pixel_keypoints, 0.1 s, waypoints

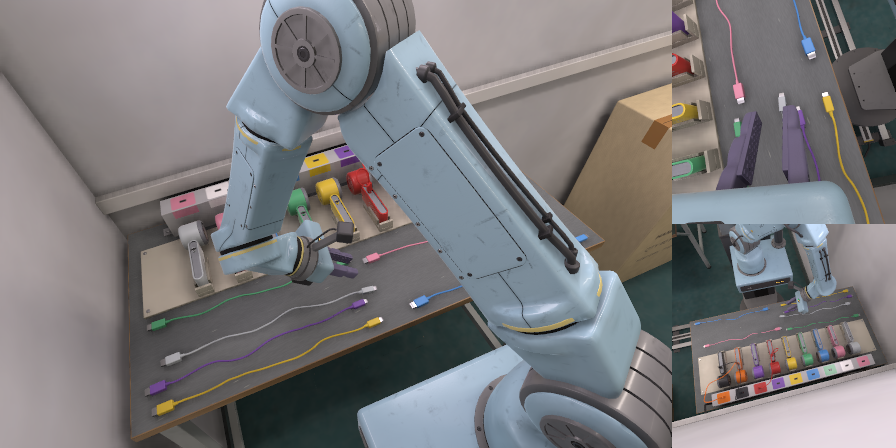R 22 79 650, 78 26 58, 27 70 -67, 22. Base. Camera 640, -8 -67 -73

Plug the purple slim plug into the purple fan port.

R451577504508574504516602505 B500501500
